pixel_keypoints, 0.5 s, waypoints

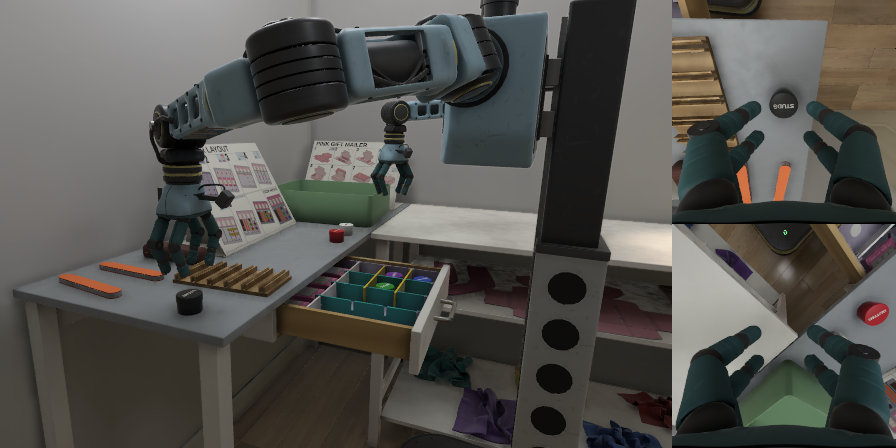R 165 -101 1246, -2 98 22, -92 7 -38, 46, tips 19 -31 131, 19 32 131, -19 31 131, -19 -31 131. L -248 64 706, -2 98 21, -36 19 -91, 46, tips 19 31 131, 19 -31 131, -19 -31 131, -19 31 131. Base. Camera 384, 2 -98 -21

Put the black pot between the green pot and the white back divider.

R556386500564447500545448500t500500500i500500500m500500500r500500500 L349493516342604522364587509t500496500i500506499m500505499r500495499 B500500500
